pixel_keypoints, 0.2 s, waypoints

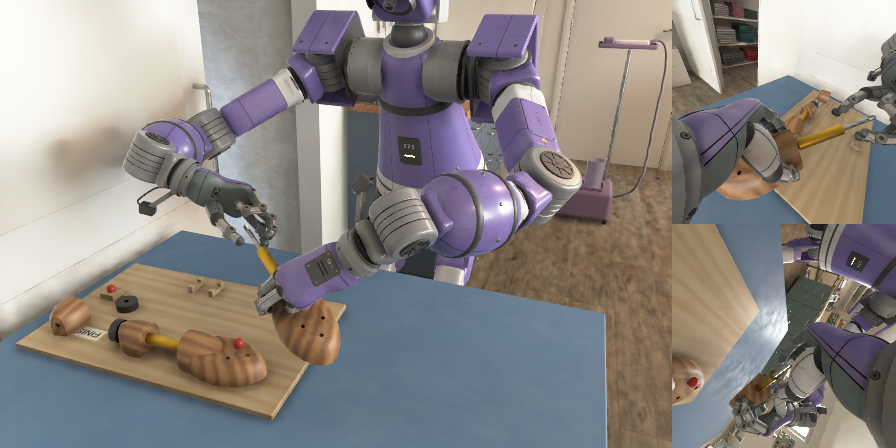R -134 22 869, 52 65 -56, 76 -5 65, 34, tips 15 22 125, 23 71 125, 6 72 125, -10 40 66. L -68 102 799, -28 44 85, 85 -29 43, 56, tips 14 -11 125, 23 -80 125, 7 -83 125, -10 -42 56. Base. Camera 559, -1 -91 -41

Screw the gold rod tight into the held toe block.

R386450499407513496426525502t500500500i500500500m500500500r500500499 L473556499472591495435612503t507444478i498531492m499530491r500500500
